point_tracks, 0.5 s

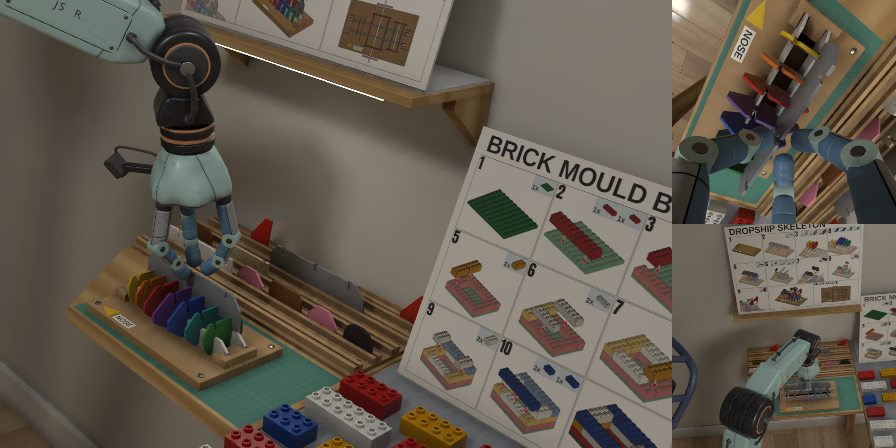R -167 46 1070, -2 89 46, 68 -32 66, 16, tips 0 -19 146, 12 8 146, -13 7 146. Base. Camera 1322, 10 -92 -39
0: (188.8, 168.5, 1.015)
1: (182.1, 266.8, 1.058)
2: (205.9, 256.2, 1.081)
3: (0.000, -0.019, 0.146)
4: (0.012, 0.008, 0.146)
5: (-0.013, 0.007, 0.146)
base: (0.000, 0.000, 0.000)

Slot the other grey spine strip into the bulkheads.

0: (230.0, 160.1, 1.041)
1: (235.4, 251.2, 1.099)
2: (257.0, 237.1, 1.119)
3: (0.000, -0.016, 0.147)
4: (0.014, 0.008, 0.146)
5: (-0.014, 0.008, 0.146)
